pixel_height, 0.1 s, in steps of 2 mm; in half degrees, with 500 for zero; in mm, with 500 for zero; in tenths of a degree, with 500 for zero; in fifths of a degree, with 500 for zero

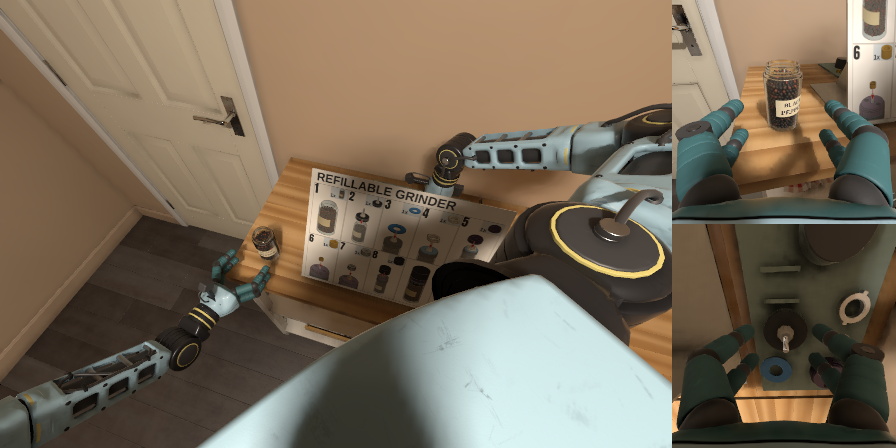R 267 614 445, 0 100 0, 30 0 95, 59, tips 18 -38 131, 19 37 131, -19 37 131, -19 -37 131. L -221 611 271, 44 17 88, 89 0 -45, 84, tips 19 50 131, 19 -50 131, -19 -50 131, -19 50 131. Base. Head -35 57. Camera 1555, 0 84 55, 100 0 0

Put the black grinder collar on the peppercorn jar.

R424214459500500500483t500505499i500494499m500494499r500507499 L256255469500500500501t500500500i500500500m500500500r500500500 B500500500 E501500
